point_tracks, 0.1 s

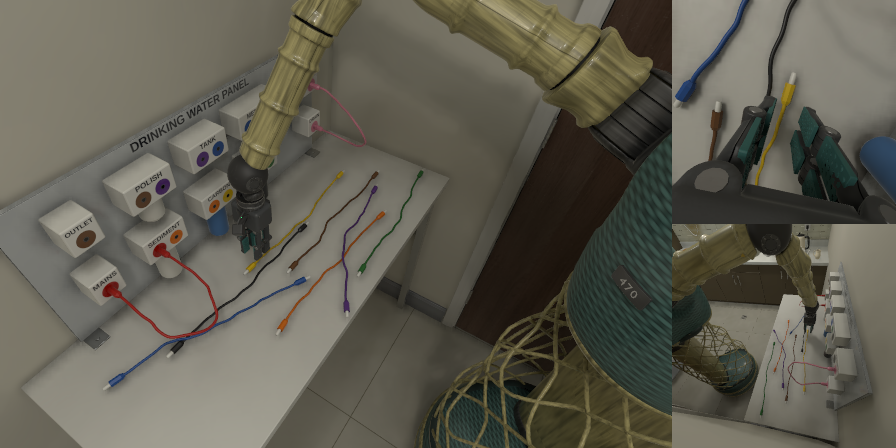R -206 56 1042, -7 72 70, -84 -42 34, 29. Base. Camera 867, 4 -69 -72
0: (250.8, 210.4, 0.958)
1: (261.9, 249.2, 1.033)
2: (247.0, 240.8, 1.050)
base: (0.000, 0.000, 0.000)

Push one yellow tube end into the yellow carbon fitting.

0: (250.7, 211.6, 0.960)
1: (262.1, 250.2, 1.036)
2: (247.0, 242.0, 1.052)
